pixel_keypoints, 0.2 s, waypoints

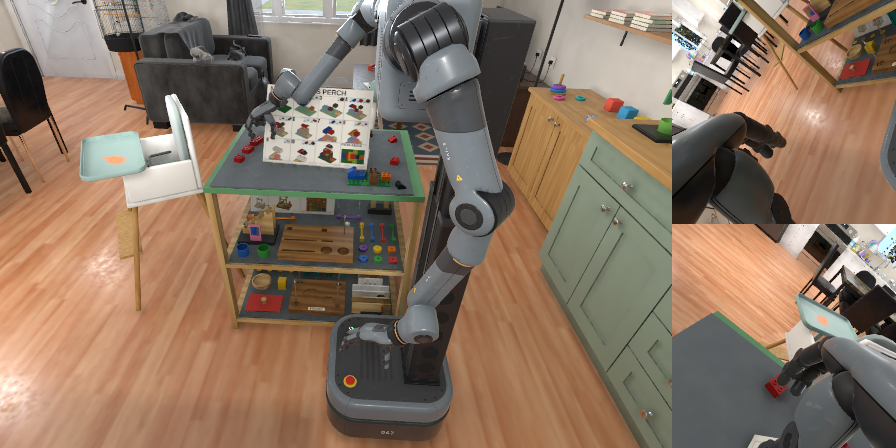R -280 -337 1459, -3 81 58, -100 -4 1, 58, tips 16 9 123, 27 84 124, 6 84 124, -13 41 66. L 85 358 1053, -22 86 46, 82 42 -39, 96, tips 17 13 122, 29 -106 123, 6 -107 125, -18 -107 121. Base. Camera 1520, 2 -81 -59

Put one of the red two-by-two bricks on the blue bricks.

R411327512425374507404371516t500500500i500500500m500500500r500500500 Li500500500m500500500 B500500500
